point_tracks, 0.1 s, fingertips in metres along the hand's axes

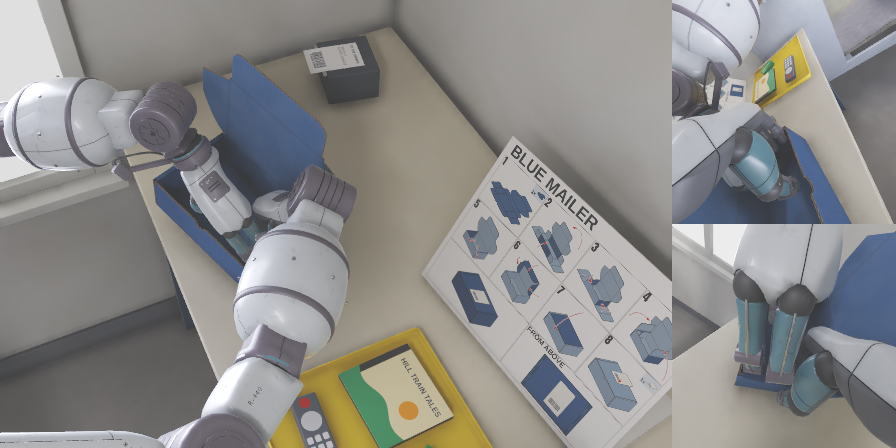R -103 52 1393, -3 70 71, -49 -63 60, 6, tips 17 40 152, 28 62 153, 6 70 155. L -172 20 1340, 9 42 90, -70 -62 36, 63, tips 22 -19 153, 31 -106 155, 6 -98 155. Base. Camera 1141, 0 -63 -77
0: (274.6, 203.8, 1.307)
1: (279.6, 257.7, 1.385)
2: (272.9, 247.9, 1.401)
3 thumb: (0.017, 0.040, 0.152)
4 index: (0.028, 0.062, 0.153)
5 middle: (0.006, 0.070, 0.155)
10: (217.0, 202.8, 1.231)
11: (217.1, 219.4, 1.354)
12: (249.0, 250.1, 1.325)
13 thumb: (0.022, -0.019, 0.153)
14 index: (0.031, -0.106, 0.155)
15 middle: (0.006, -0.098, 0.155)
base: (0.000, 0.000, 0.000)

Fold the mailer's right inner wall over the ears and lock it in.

0: (273.1, 203.0, 1.312)
1: (278.2, 256.3, 1.390)
2: (273.2, 248.9, 1.402)
3 thumb: (0.024, 0.068, 0.143)
4 index: (0.029, 0.050, 0.147)
5 middle: (0.007, 0.062, 0.150)
10: (213.5, 194.6, 1.218)
11: (213.5, 211.4, 1.342)
12: (245.8, 242.7, 1.312)
13 thumb: (0.022, -0.022, 0.154)
14 index: (0.031, -0.114, 0.154)
15 middle: (0.006, -0.095, 0.155)
